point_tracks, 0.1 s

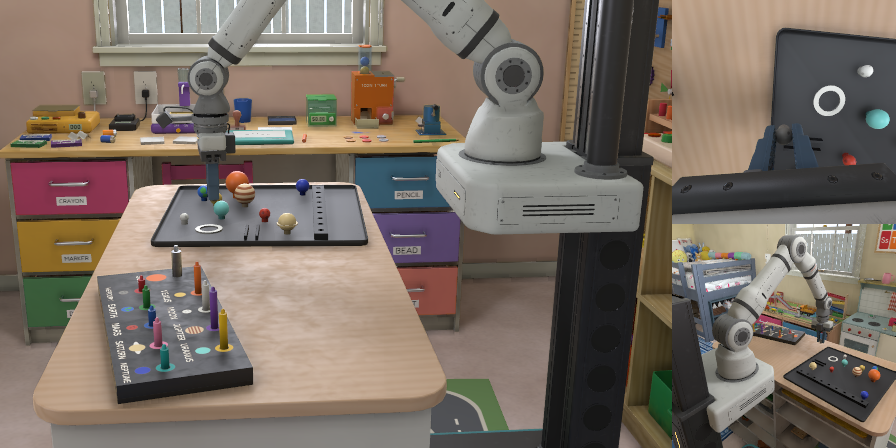R -239 -63 1690, -1 95 30, -21 -30 93, 19. Base. Camera 553, 1 -95 -30
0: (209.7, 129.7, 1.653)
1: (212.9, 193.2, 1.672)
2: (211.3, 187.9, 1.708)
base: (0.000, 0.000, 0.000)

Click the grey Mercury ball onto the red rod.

0: (198.5, 134.9, 1.601)
1: (201.4, 199.0, 1.627)
2: (200.6, 196.1, 1.646)
